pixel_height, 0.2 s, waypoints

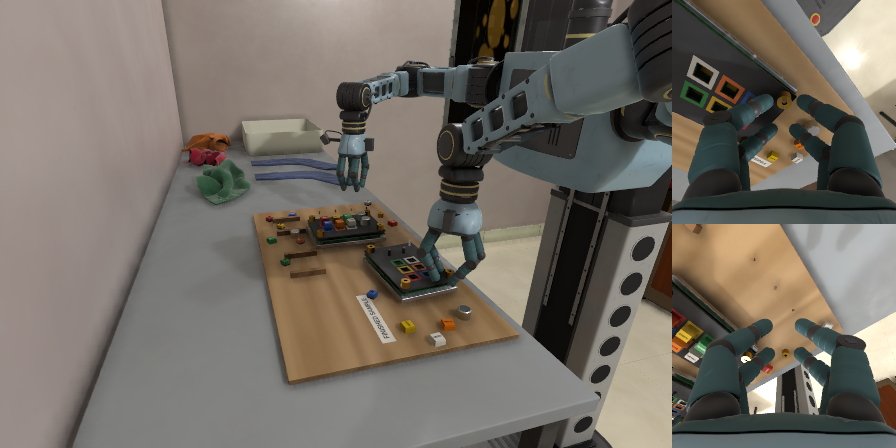R 45 310 996, 0 100 0, 39 0 92, 22, tips 18 -19 131, 19 19 131, -19 19 131, -19 -19 131. L 195 347 597, -3 100 -6, 86 0 -51, 23, tips 19 21 131, 19 -19 131, -19 -15 131, -19 14 131. Base. Camera 403, 0 39 92, 100 0 0

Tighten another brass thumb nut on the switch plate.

R352183093500500500499t500500499i500500500m500500500r500500500 L453272055500429500499t500499499i500500500m500497500r500504500 B500500500
